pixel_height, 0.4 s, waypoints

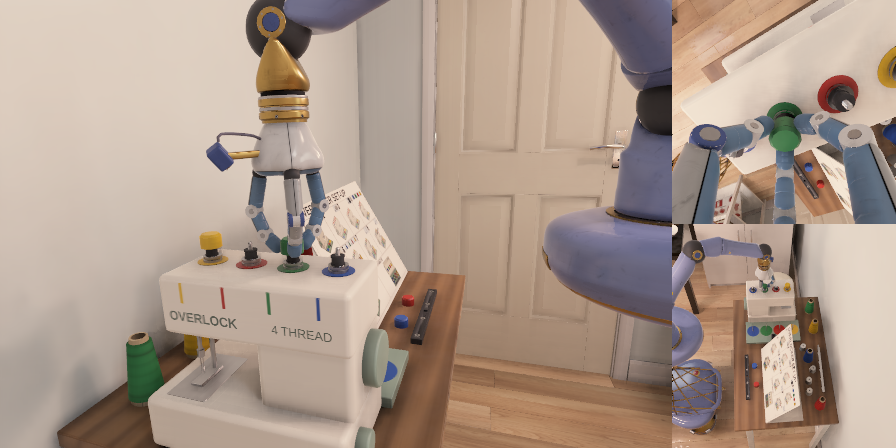R -61 140 507, 0 100 0, -22 0 97, 23, tips 0 -19 146, 18 9 146, -16 10 146. Base. Camera 414, -1 23 97, 100 4 0

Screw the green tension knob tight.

R291240275500539500485t500513493i481492491m515488491 B500500500
